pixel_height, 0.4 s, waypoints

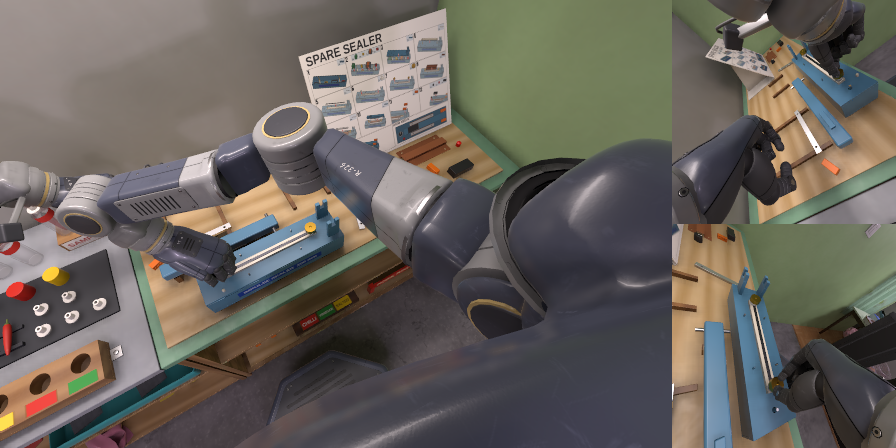R -224 573 233, 0 100 0, 98 0 -18, 1, tips 15 35 124, 16 59 126, 6 44 75, -10 40 66, -21 39 59. L -421 548 319, 0 100 0, -86 0 -50, 8, tips 17 -30 106, 18 -63 107, 7 -43 74, -10 -40 66, -21 -39 59. Base. Head -30 60. Camera 683, 0 87 50, 100 0 0

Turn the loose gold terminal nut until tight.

R222267105500563500500t500500500i500500500m500500500r500500501l501500500 L129221134500500500500t500500499i500500500m500500500r500500500l500500500 B500500500
